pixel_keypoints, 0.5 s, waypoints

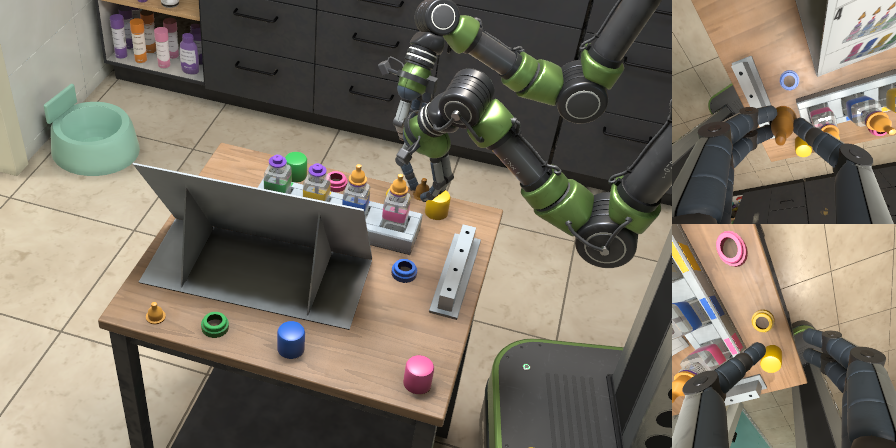R 154 -204 1917, -4 74 68, 51 -57 65, 39, tips 0 -28 145, 12 28 147, -12 27 147. L 157 -67 1683, -2 76 65, -75 -44 49, 16, tips 0 17 144, 12 -16 146, -12 -17 146. Base. Camera 1299, 4 -74 -68

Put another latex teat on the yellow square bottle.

R578281500565365499579342501i500500500m500500500 L498299562494375557502381561t500494498i500507497m500505498 B500500500
